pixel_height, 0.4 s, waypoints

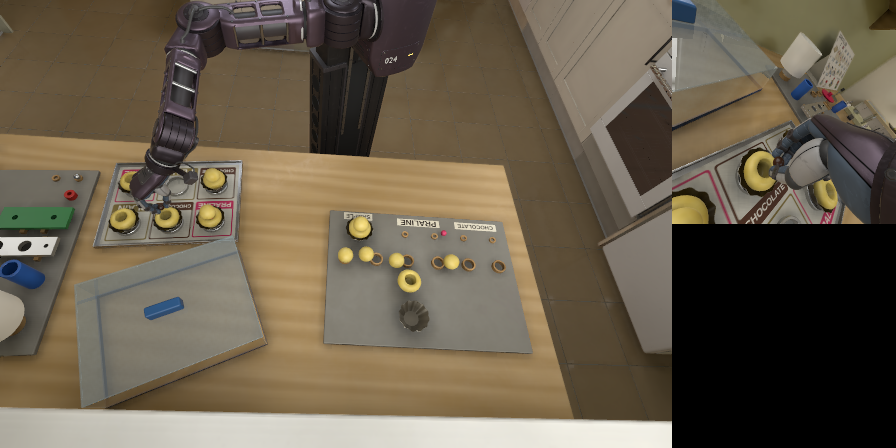R -353 685 407, 0 100 0, -87 0 -50, 8, tips 13 27 105, 20 48 106, 5 47 106, -8 34 49, -18 34 44. Base. Camera 770, 6 87 48, 100 -7 0

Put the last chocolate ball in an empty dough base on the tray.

R162210065500500500492t501508498i499496499m500496498r500500500l500500500 B500500500
